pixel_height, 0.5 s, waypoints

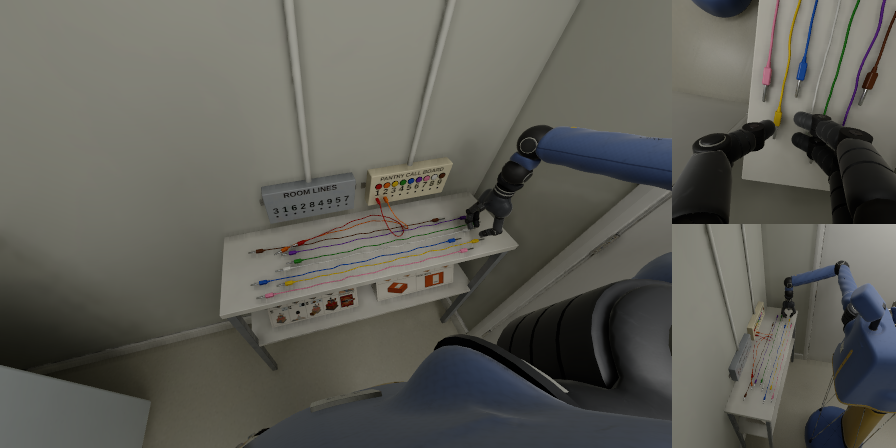R 539 716 615, -1 100 0, -36 0 93, 22, tips 0 -23 177, 15 22 178, -15 22 178. Base. Head -22 48. Camera 791, 0 75 67, 100 1 0

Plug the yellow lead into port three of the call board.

R483231059499515499501t500500500i500500500m500500500 B500500501
